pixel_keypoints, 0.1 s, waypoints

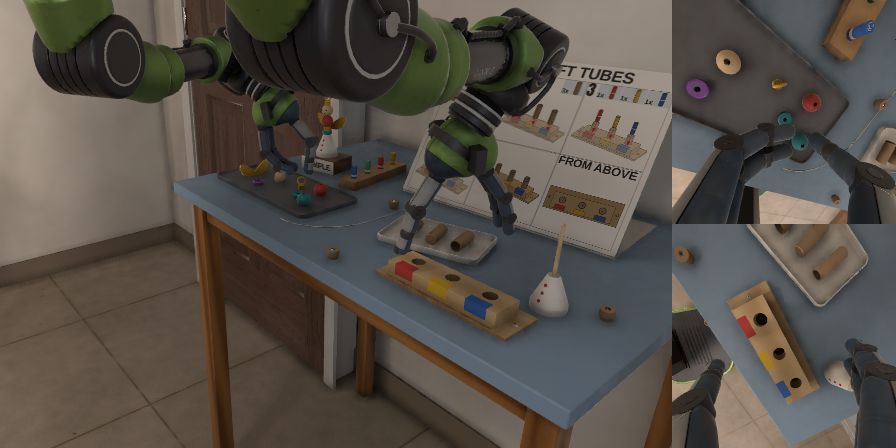R 155 10 739, 4 86 51, 95 -20 26, 126, tips 0 -75 146, 12 74 147, -12 74 147. L -85 -103 1067, 22 93 30, 91 -8 -39, 16, tips 0 36 145, 12 2 139, -12 2 139. Base. Camera 1185, 2 -92 -39

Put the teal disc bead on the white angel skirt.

R624382499566526500666493500 L438359520464449519445452520t500501501i500500500m500500500
